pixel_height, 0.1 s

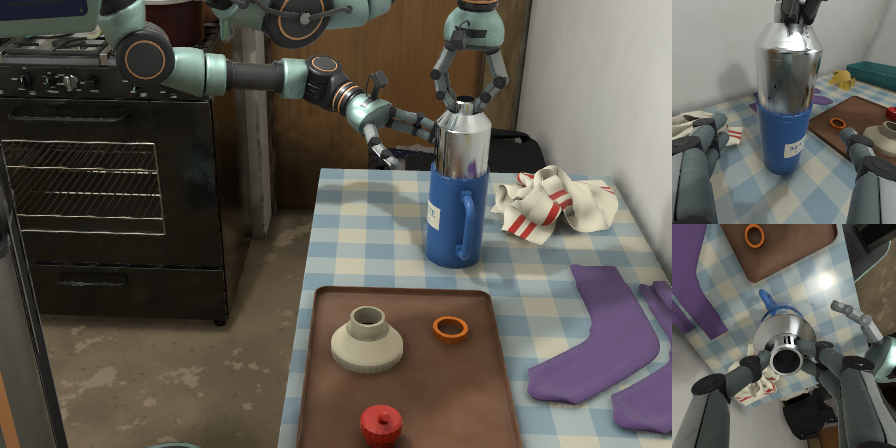R 207 454 1180, -1 100 2, -91 -2 41, 27, tips 0 -22 145, 12 22 146, -12 24 146. L 141 565 1242, 71 29 -64, -67 0 -74, 124, tips 0 72 145, 12 -70 147, -12 -70 147. Base. Camera 741, 0 50 87, 100 0 0

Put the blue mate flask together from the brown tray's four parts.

R464118256500500500485t500530485i500476490m500475490 L416148176500500500499t500500500i500500500m500500500 B500500500
